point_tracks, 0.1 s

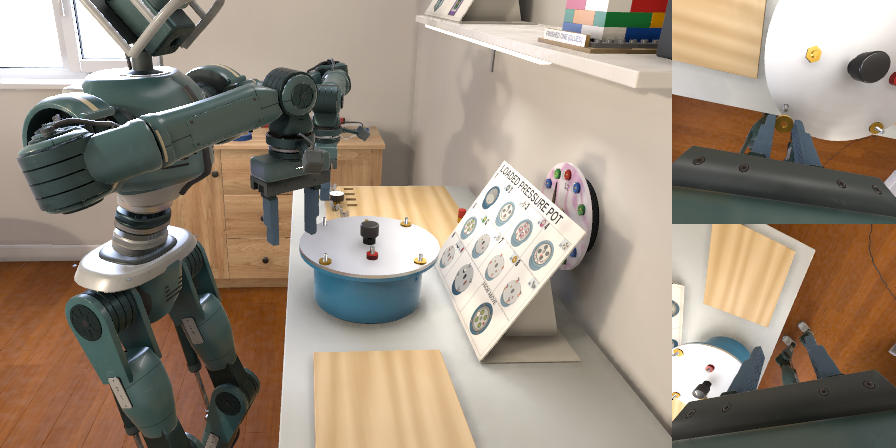R -67 10 848, -1 92 39, -79 23 -57, 58. L -25 -71 1255, -2 92 40, 4 40 -92, 25. Base. Camera 635, 1 -92 -39
0: (289.8, 153.4, 0.801)
1: (311.8, 223.7, 0.870)
2: (269.3, 235.9, 0.826)
10: (324.7, 139.5, 1.208)
11: (324.0, 195.0, 1.235)
12: (323.6, 188.2, 1.276)
base: (0.000, 0.000, 0.000)

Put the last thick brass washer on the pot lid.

0: (289.8, 153.3, 0.801)
1: (311.8, 223.6, 0.870)
2: (269.3, 235.8, 0.826)
10: (324.7, 143.1, 1.208)
11: (323.8, 196.5, 1.246)
12: (323.7, 193.4, 1.264)
